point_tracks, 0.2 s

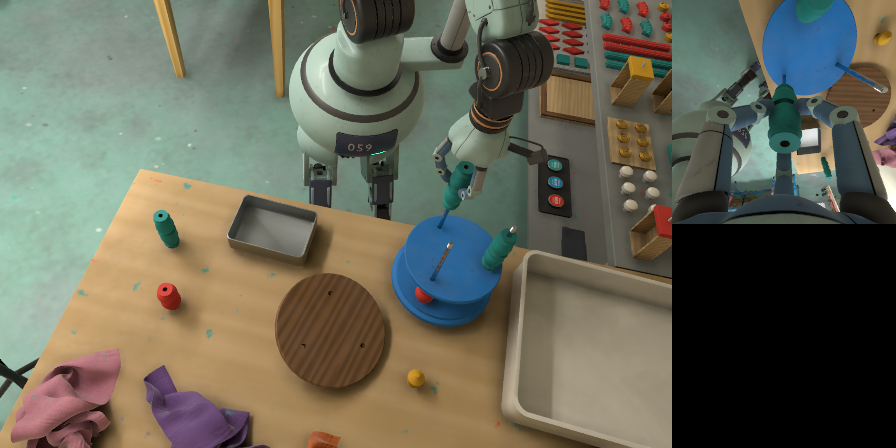R 216 -75 862, -6 52 85, -82 46 -34, 26, tips 0 -21 146, 19 10 146, -18 11 146. Base. Camera 962, 6 -52 -85
0: (481.3, 132.3, 0.760)
1: (469.8, 173.7, 0.869)
2: (450.0, 185.2, 0.854)
3: (0.000, -0.021, 0.146)
4: (0.019, 0.010, 0.146)
5: (-0.018, 0.011, 0.146)
base: (0.000, 0.000, 0.000)

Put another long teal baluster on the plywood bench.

0: (488.4, 117.3, 0.731)
1: (472.2, 163.7, 0.839)
2: (458.5, 171.6, 0.828)
3: (0.000, -0.012, 0.142)
4: (0.007, 0.003, 0.140)
5: (-0.007, 0.004, 0.140)
